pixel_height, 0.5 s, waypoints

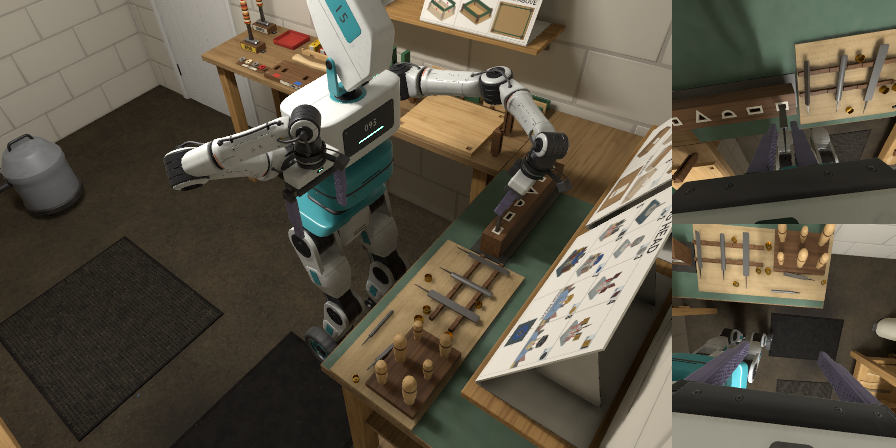R -122 837 864, 0 100 0, -71 0 -71, 128. L 356 1007 1021, -26 94 22, -65 0 -76, 25. Base. Camera 1182, -7 71 70, 99 10 0

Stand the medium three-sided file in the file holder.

R320215346 L482203173477500472503
